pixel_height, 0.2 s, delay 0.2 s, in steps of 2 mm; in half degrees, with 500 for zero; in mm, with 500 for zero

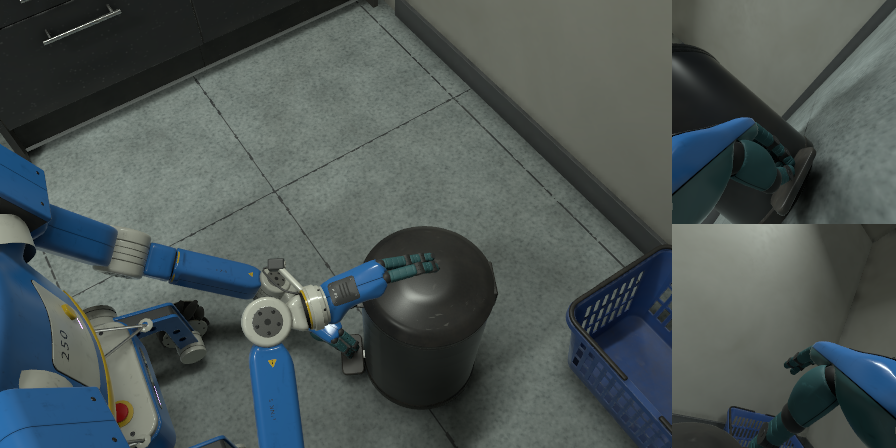R 45 901 486, 65 64 41, 70 -71 0, 96, tips 15 -12 123, 21 106 124, 4 106 125. L -61 1390 564, 48 85 -21, -70 52 49, 0, tips 15 -46 121, 21 -57 125, 4 -56 125. Camera 1447, -5 84 54, 100 6 0

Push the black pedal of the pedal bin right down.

R400275272500500500500 L345354016501500501510t500515504i500500500m499500500
